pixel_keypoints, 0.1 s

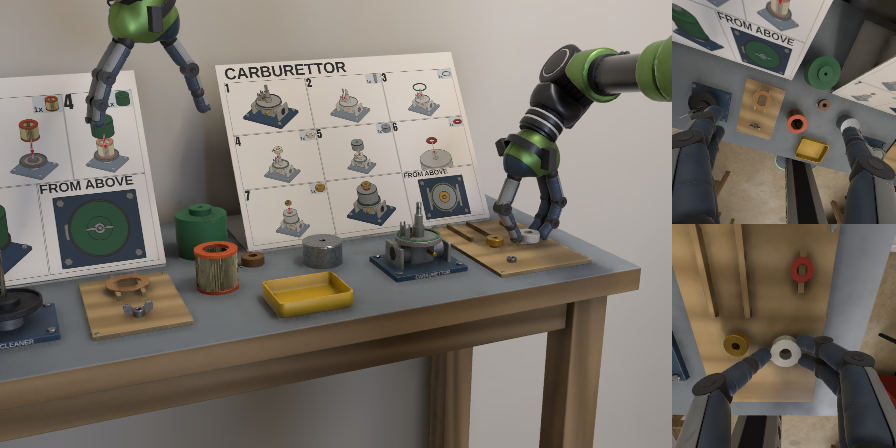R 290 8 1249, 2 95 30, 88 -16 44, 27, tips 0 -22 145, 12 22 146, -12 22 146. L -244 -152 1080, -1 94 34, 82 -18 54, 126, tips 0 75 145, 12 -74 147, -12 -74 147. Base. Camera 423, -1 -95 -31

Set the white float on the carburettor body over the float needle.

R682365486670484491688481483t500504499i500496499m500496499 B500500500
